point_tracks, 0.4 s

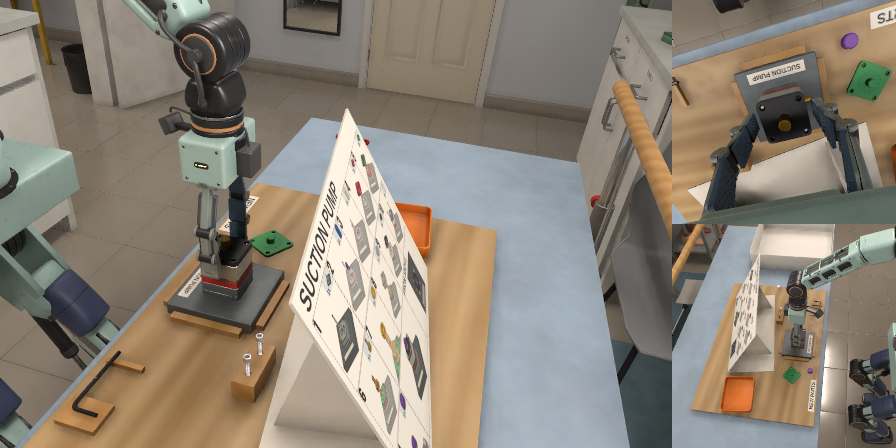R -156 33 785, -6 83 55, 28 -52 81, 74. Base. Camera 569, 6 -84 -54
0: (219.7, 170.9, 0.719)
1: (208.8, 265.6, 0.747)
2: (238.5, 228.6, 0.824)
base: (0.000, 0.000, 0.000)

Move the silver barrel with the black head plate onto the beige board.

0: (219.9, 174.1, 0.722)
1: (209.2, 268.4, 0.750)
2: (238.7, 231.3, 0.826)
